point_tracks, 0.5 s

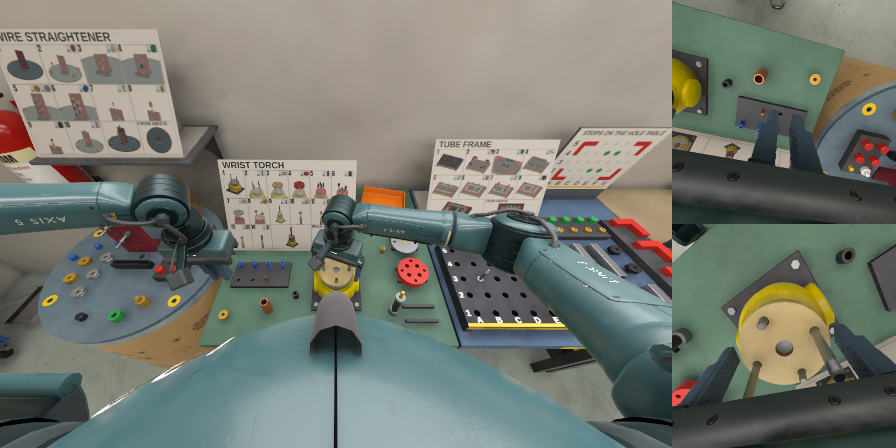R 1 122 603, -3 69 73, -93 -28 22, 104. L -244 105 475, 0 66 75, -100 1 0, 14. Base. Head 0 49. Camera 644, 0 -66 -75
0: (337.3, 240.4, 0.516)
1: (357.5, 276.0, 0.590)
2: (314.6, 261.2, 0.617)
10: (192.9, 238.3, 0.384)
11: (212.2, 272.6, 0.475)
12: (228.1, 272.5, 0.475)
base: (0.000, 0.000, 0.000)
head: (-0.001, 0.850)

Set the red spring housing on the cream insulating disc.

0: (337.4, 227.6, 0.482)
1: (358.8, 267.2, 0.555)
2: (313.3, 251.9, 0.583)
10: (192.9, 238.2, 0.385)
11: (212.2, 272.5, 0.475)
12: (228.1, 272.4, 0.475)
head: (-0.002, 0.849)
